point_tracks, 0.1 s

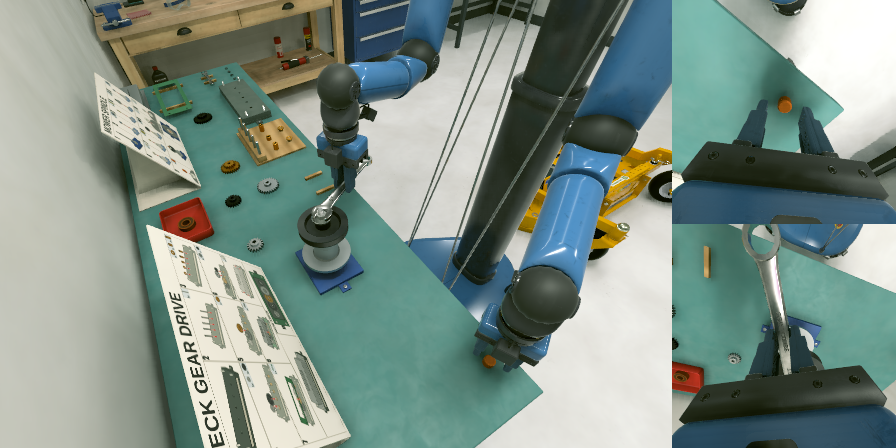R 19 -92 733, 7 66 75, 85 35 -39, 19. L 292 242 600, 7 66 75, 83 38 -41, 43. Base. Camera 673, -7 -66 -75
0: (340.5, 136.5, 0.643)
1: (336.2, 179.6, 0.741)
2: (351.2, 184.9, 0.725)
10: (515.6, 326.2, 0.511)
11: (511.0, 363.1, 0.587)
12: (475.7, 344.5, 0.613)
base: (0.000, 0.000, 0.000)

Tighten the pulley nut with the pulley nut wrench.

0: (344.9, 137.8, 0.638)
1: (343.8, 182.1, 0.732)
2: (351.1, 185.4, 0.723)
10: (515.6, 326.3, 0.511)
11: (511.1, 363.2, 0.587)
12: (475.7, 344.5, 0.613)
